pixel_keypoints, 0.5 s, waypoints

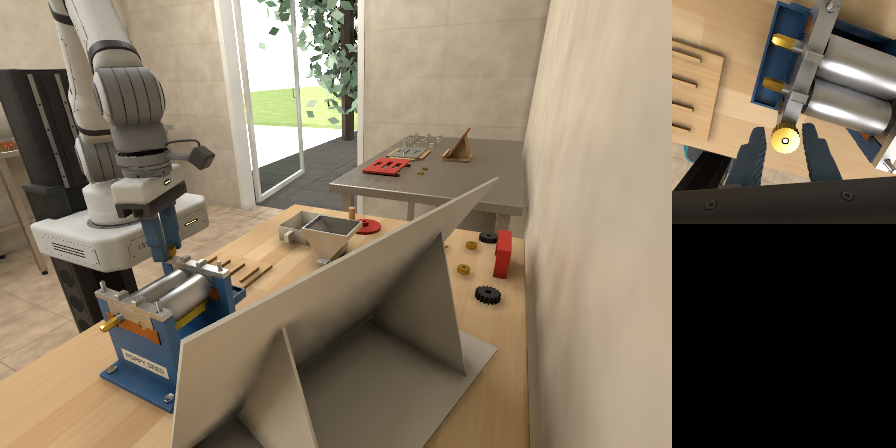R -265 37 553, 3 92 40, -5 40 -91, 32. Base. Camera 1245, -2 -92 -39

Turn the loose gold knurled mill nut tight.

R313423500328532468335537534 B500500500
